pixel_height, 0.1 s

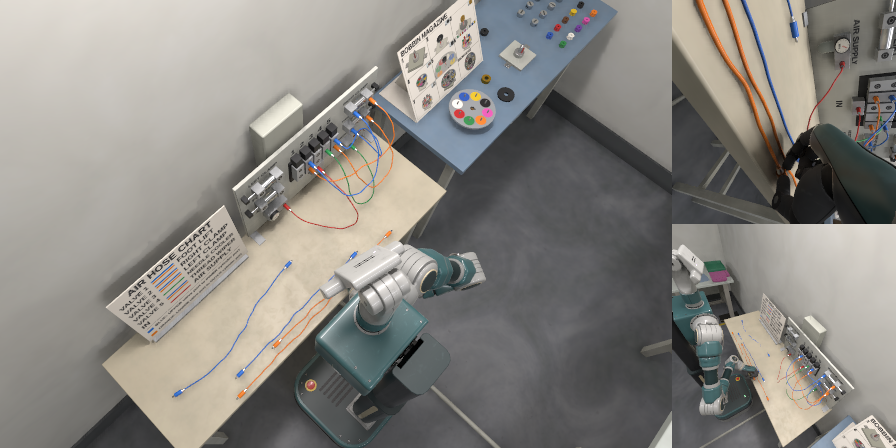R 151 1696 530, 45 77 46, -71 -1 70, 0, tips 17 37 106, 18 59 108, 6 43 69, -10 40 61, -21 40 56. Base. Camera 1702, 4 92 39, 100 -4 0

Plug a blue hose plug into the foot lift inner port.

R358274005500500500500t500500500i500500500m500499501r500500501l500500500 B500500500
